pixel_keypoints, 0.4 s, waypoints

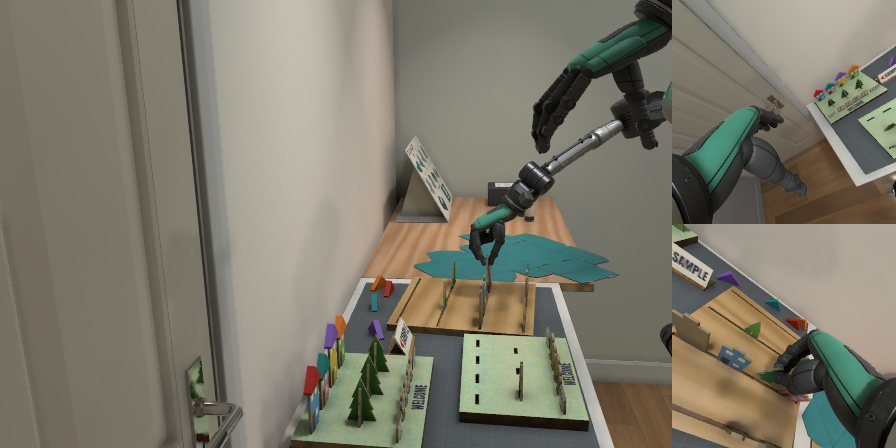R 359 84 1591, 3 97 25, -96 -4 29, 0, tips 14 39 124, 24 53 125, 6 54 125, -9 40 58, -21 40 53. L 301 -98 779, 4 97 25, 98 1 -19, 96, tips 15 12 123, 21 -106 124, 4 -106 125, -13 -107 122, -28 -104 102. Base. Camera 621, -4 -97 -25

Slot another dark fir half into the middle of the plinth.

R654434457658511458646511459t502513495i498493497m500495497r499501499l500500500 L762214500 B500500500
